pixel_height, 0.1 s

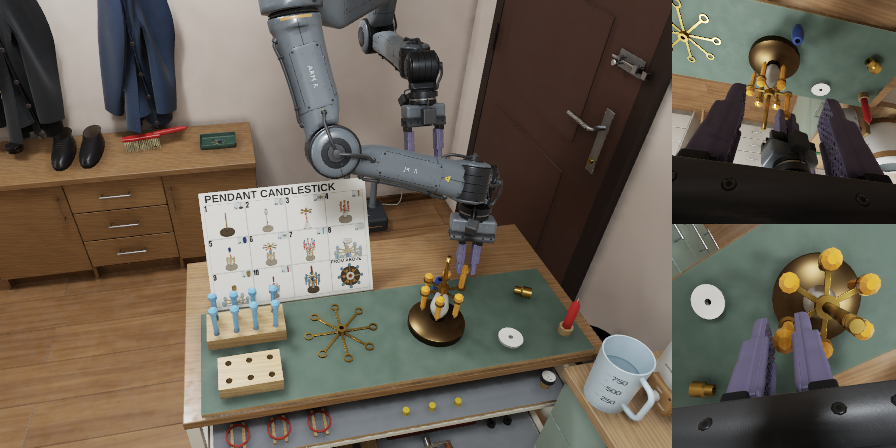R 307 814 862, -3 95 -30, -99 0 11, 19. L 224 663 1093, 8 91 -40, 98 0 21, 60. Base. Camera 1016, 1 63 78, 100 -2 0

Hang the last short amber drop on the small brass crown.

R463275174500500500491 L423155354 B500500500
